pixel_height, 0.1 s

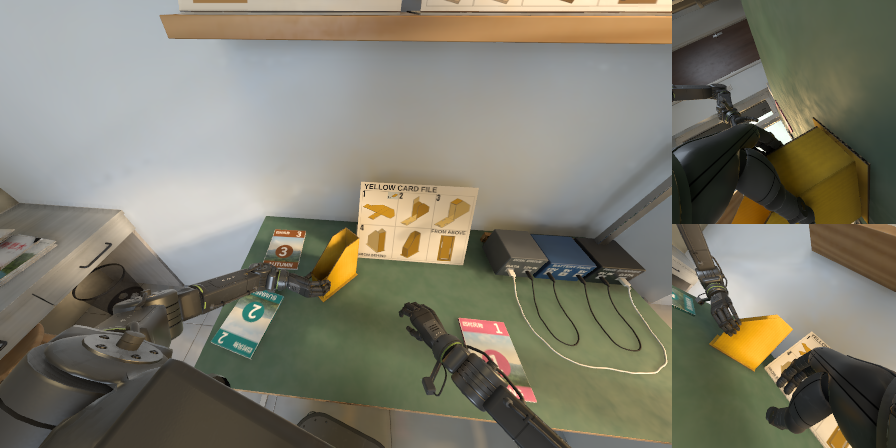R 188 606 245, -18 88 44, -33 -48 82, 25, tips 12 21 104, 18 58 105, 3 58 105, -10 58 102, -23 59 92. L -50 667 405, 75 30 59, -62 0 79, 62, tips 13 3 105, 17 -71 106, 3 -72 105, -10 -71 102, -23 -71 92. Base. Head 22 44. Camera 734, 0 70 71, 100 0 0

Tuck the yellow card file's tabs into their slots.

R406320128500500500499t500500500i500499501l500500500 L320280068500500500499t500500500i500499500m500499500r500499500l500500500 B500500500
